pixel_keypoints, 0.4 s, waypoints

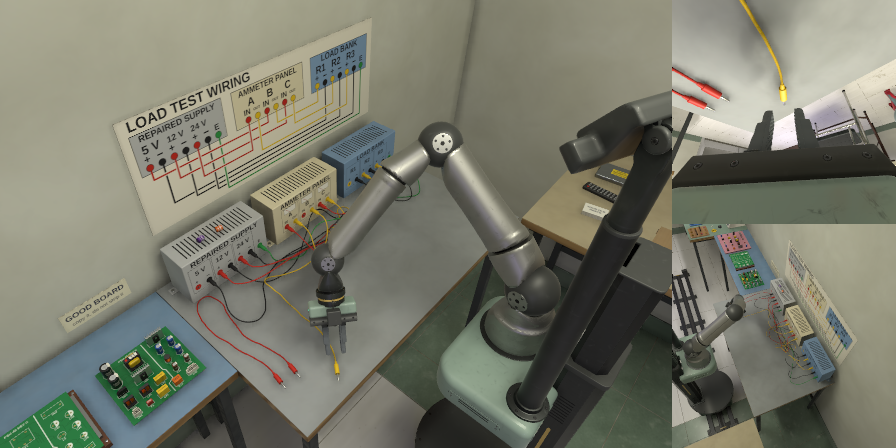R -1 300 1156, 8 97 22, 99 -10 10, 26. Base. Camera 1868, -1 -74 -67

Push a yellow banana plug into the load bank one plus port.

R495642521490711520509707520 B500500500
